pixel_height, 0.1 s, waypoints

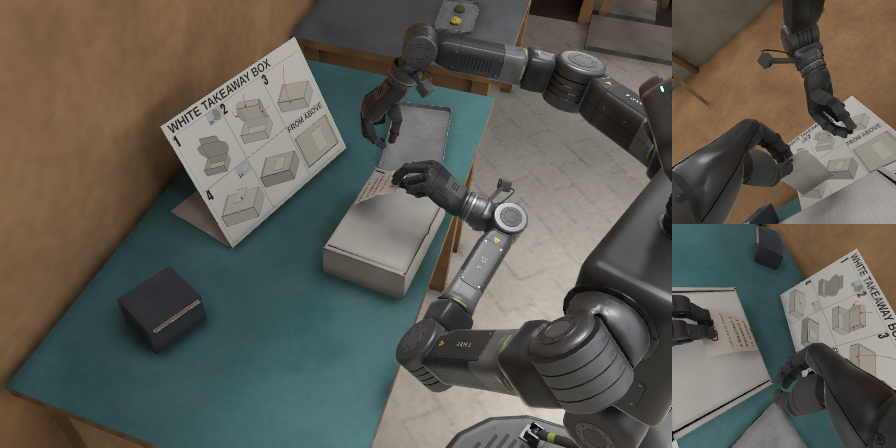R 104 894 1106, 22 97 4, -96 22 -16, 6, tips 15 36 124, 23 57 125, 6 58 125, -10 40 66, -22 39 60. L 125 889 969, -82 42 39, 38 91 -19, 0, tips 15 -43 124, 23 -54 125, 6 -53 125, -10 -43 56, -22 -42 51. Base. Camera 1065, 0 72 69, 100 1 0

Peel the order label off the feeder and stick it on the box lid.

R385139172500500500501t500500500i500500500m500499500r500500500l501500499 L401179176500499500500t501490496i500504499m500504498r500500500l500500500 B500501499
